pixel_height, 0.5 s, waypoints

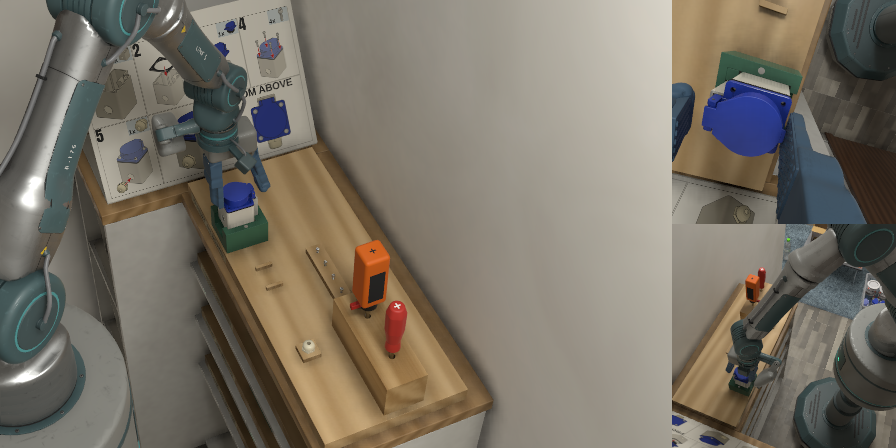R -136 1371 1308, 0 100 -1, -90 0 -43, 65. Base. Camera 1503, 3 74 67, 100 -4 0

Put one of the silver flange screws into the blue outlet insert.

R243175193494477482447 B500500500
